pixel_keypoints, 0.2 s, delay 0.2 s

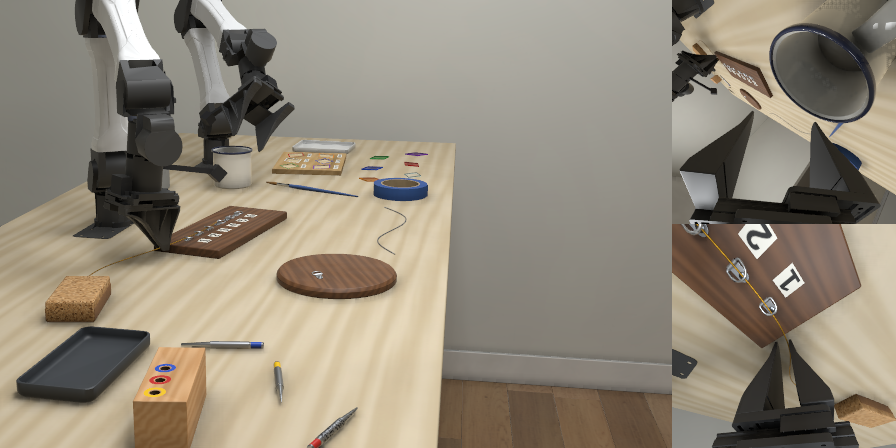R -279 30 1480, -11 97 21, 70 22 -68, 14. L -187 -180 1935, 18 78 -59, 63 37 68, 75. Camera 432, 1 -97 -26

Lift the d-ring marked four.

R334391500317497496337505495 L405312500426386500395357500
